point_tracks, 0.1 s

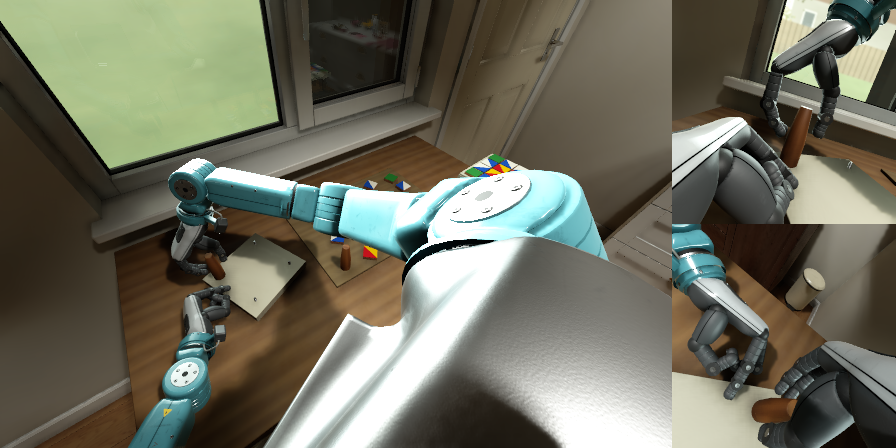R -293 94 630, 26 56 79, -85 52 -9, 35, tips 15 22 124, 21 72 125, 4 72 125. L -262 159 637, 37 -27 89, 86 46 -21, 0, tips 21 -44 80, 17 -49 125, 6 -43 74. Base. Head -57 47. Camera 1382, 0 -69 -73
0: (174.1, 236.2, 0.536)
1: (221.6, 256.4, 0.633)
2: (200.9, 268.8, 0.628)
3: (0.015, 0.022, 0.124)
4: (0.021, 0.072, 0.125)
5: (0.004, 0.072, 0.125)
10: (181.5, 319.2, 0.530)
11: (228.8, 291.6, 0.635)
12: (222.4, 287.3, 0.639)
13: (0.021, -0.044, 0.080)
14: (0.017, -0.049, 0.125)
15: (0.006, -0.043, 0.074)
base: (0.000, 0.000, 0.000)
head: (-1.003, 0.813)

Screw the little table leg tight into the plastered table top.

0: (177.9, 240.5, 0.529)
1: (219.7, 252.6, 0.641)
2: (203.8, 272.1, 0.622)
10: (182.8, 321.2, 0.536)
11: (229.5, 294.3, 0.641)
12: (223.1, 290.1, 0.646)
13: (0.022, -0.045, 0.081)
14: (0.014, -0.056, 0.127)
